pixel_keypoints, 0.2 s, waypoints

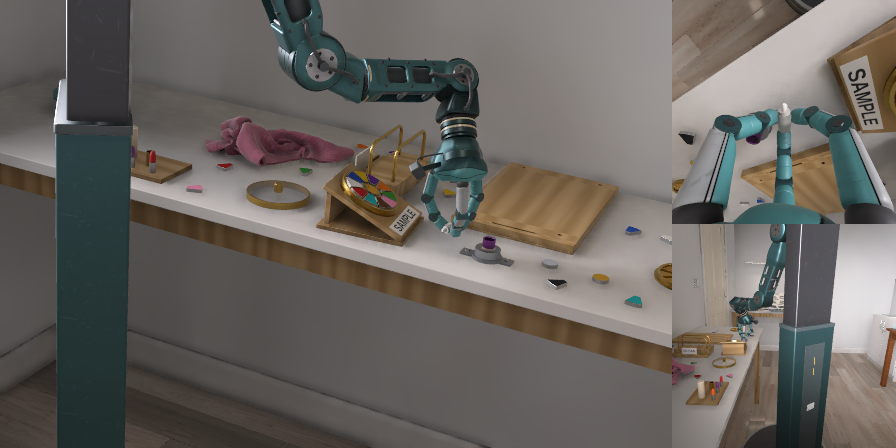R 201 1 1914, -2 91 42, -11 -42 90, 17, tips 0 -17 152, 15 9 152, -14 8 152. Base. Camera 761, 9 -92 -38

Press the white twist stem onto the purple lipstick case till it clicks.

R616411500609513500606505494t501509496i491491495m507496497 B500500500
